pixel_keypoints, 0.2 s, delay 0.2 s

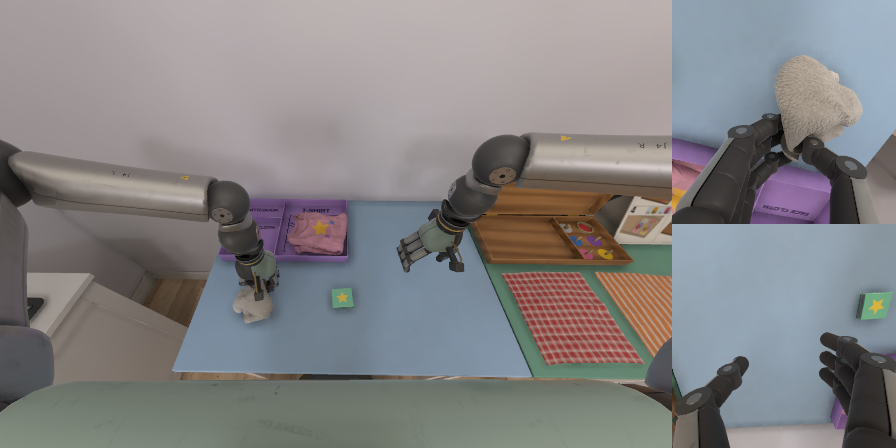R 228 91 589, -8 62 78, -99 5 -13, 82, tips 0 -51 145, 23 49 147, 0 49 147, -23 49 147. L -197 163 625, -3 62 79, -97 17 -17, 6, tips 0 19 144, 23 2 146, 0 -5 147, -23 7 142. Base. Head 0 52. Camera 1448, 0 -62 -79

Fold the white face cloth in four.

R606510499602548499568552501t500500500i500500500m500500500r500500500 L410545410422576434429574430t500478489i500512494m500516493r500503498 B500500500
